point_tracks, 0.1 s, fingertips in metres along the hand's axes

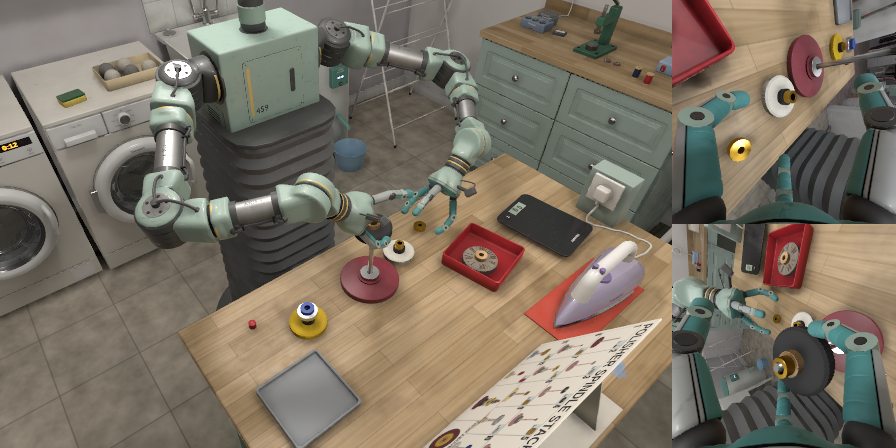R 106 -3 1079, 64 19 74, -61 71 34, 118, tips 0 -88 144, 33 20 146, -65 37 146. L 230 -13 1267, -54 84 4, -36 -18 -92, 127, tips 0 88 144, 44 -26 147, -67 -38 147. Base. Camera 941, 0 -73 -68
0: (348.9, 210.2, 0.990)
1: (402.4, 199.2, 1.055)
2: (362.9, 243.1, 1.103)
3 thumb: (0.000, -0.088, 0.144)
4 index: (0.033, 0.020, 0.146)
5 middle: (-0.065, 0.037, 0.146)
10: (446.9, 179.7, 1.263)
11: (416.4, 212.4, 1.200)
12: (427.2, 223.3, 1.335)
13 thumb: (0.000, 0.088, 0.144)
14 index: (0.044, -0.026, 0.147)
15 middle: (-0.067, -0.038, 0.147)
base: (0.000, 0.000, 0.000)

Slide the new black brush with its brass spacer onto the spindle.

0: (348.5, 227.4, 1.024)
1: (398.1, 218.2, 1.091)
2: (364.0, 255.4, 1.134)
3 thumb: (0.000, -0.088, 0.145)
4 index: (0.028, 0.020, 0.145)
5 middle: (-0.061, 0.036, 0.147)
10: (446.9, 179.8, 1.263)
11: (416.4, 212.5, 1.200)
12: (427.2, 223.3, 1.335)
14 index: (0.045, -0.026, 0.147)
15 middle: (-0.066, -0.038, 0.147)
